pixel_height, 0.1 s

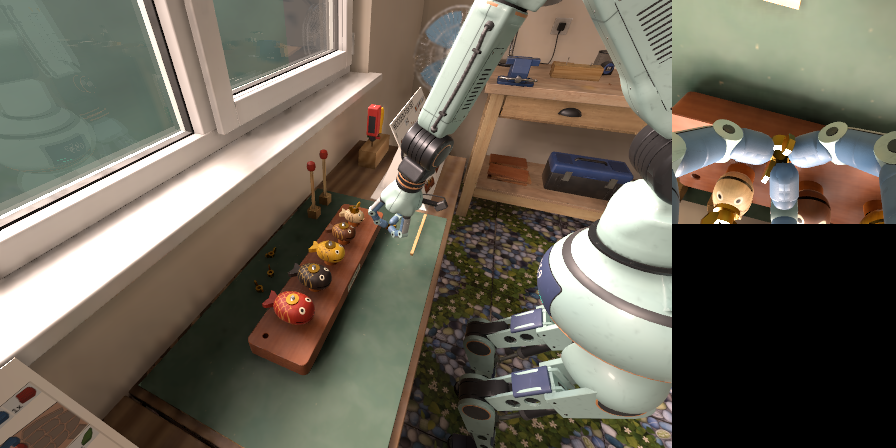R 129 495 601, -17 97 19, -66 3 -75, 11, tips 0 -16 133, 10 6 132, -10 6 132. Base. Camera 592, -1 63 78, 100 1 0

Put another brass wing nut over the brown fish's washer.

R379224106500489500489t500506496i493495495m507495495 B500500500
